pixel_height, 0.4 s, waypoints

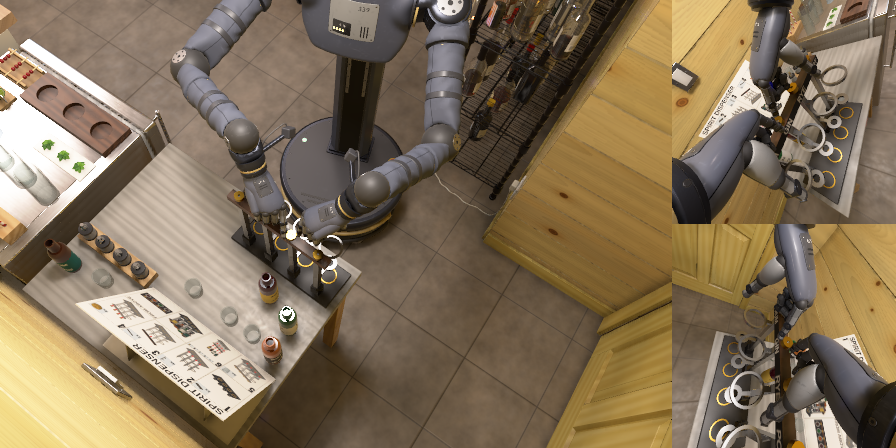R -94 1180 567, -1 100 0, 48 0 -88, 73, tips 15 -12 123, 10 109 122, 6 43 74, -10 40 66, -21 39 60. L 12 1178 525, 0 100 1, 98 -1 21, 66, tips 15 12 123, 18 -94 127, 6 -44 74, -10 -40 66, -21 -39 60. Base. Camera 1463, 4 91 42, 100 -4 0

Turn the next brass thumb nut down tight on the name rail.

R277207282500494499484t500500500i516486505m500500499r500500500l499500499 L315234286499498501517t500500500i489464480m500500501r500500500l500500500 B500500499
